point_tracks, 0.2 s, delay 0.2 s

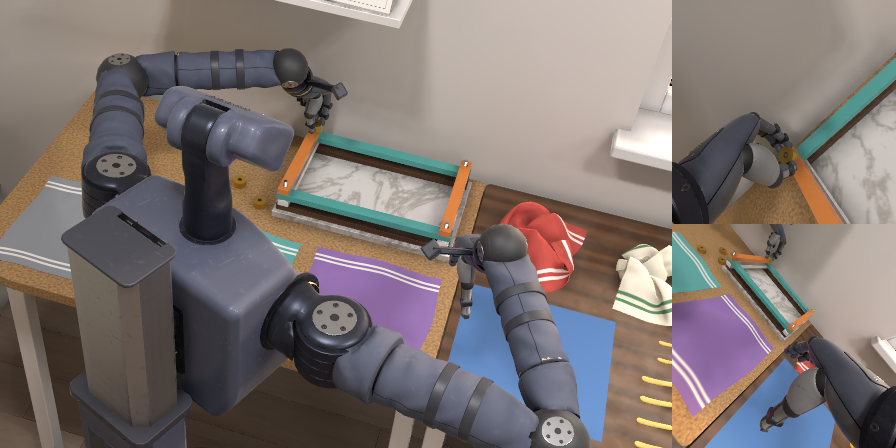R 212 104 1679, -8 72 69, -4 -69 72, 96, tips 15 -12 123, 21 106 124, 4 106 125, -13 107 122, -28 104 102. L -43 -212 2073, -8 72 69, -45 59 -67, 18, tips 17 -30 124, 23 -63 126, 5 -63 125, -10 -42 56, -22 -42 51. Base. Camera 2144, 8 -72 -69
0: (472.5, 233.8, 1.597)
1: (464.8, 310.2, 1.637)
2: (455.7, 259.8, 1.721)
3: (0.015, -0.012, 0.123)
4: (0.021, 0.106, 0.124)
5: (0.004, 0.106, 0.125)
6: (-0.013, 0.107, 0.122)
7: (-0.028, 0.104, 0.102)
10: (318.2, 74.7, 1.990)
11: (310.2, 126.6, 2.061)
12: (318.7, 117.1, 2.086)
13: (0.017, -0.030, 0.124)
14: (0.023, -0.063, 0.126)
15: (0.005, -0.063, 0.125)
16: (-0.010, -0.042, 0.056)
17: (-0.022, -0.042, 0.051)
base: (0.000, 0.000, 0.000)

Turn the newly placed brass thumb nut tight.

0: (472.5, 233.8, 1.596)
1: (464.7, 310.3, 1.637)
2: (455.6, 259.9, 1.721)
10: (318.1, 74.7, 1.991)
11: (309.9, 126.8, 2.060)
12: (318.8, 116.9, 2.087)
13: (0.016, -0.028, 0.124)
14: (0.024, -0.065, 0.126)
15: (0.005, -0.064, 0.125)
16: (-0.011, -0.043, 0.056)
17: (-0.021, -0.041, 0.052)
